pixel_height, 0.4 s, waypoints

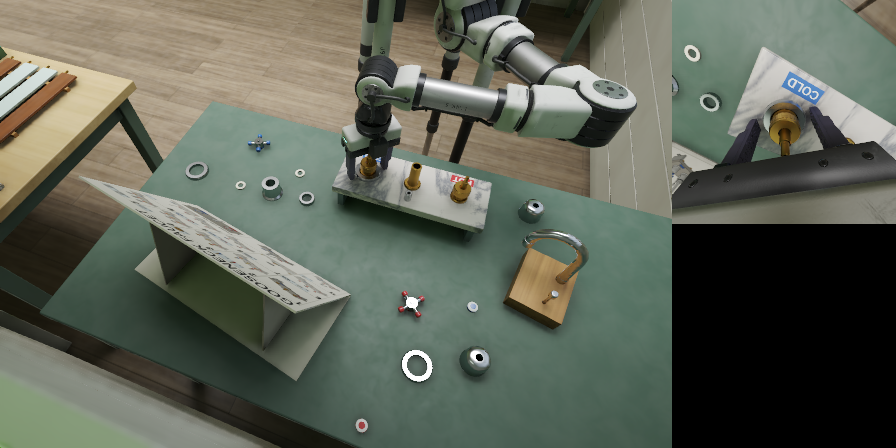R 68 630 552, 0 100 0, 93 0 37, 70. Base. Camera 719, 0 84 54, 100 0 0

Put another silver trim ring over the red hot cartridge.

R368164103501500500500 B500500500
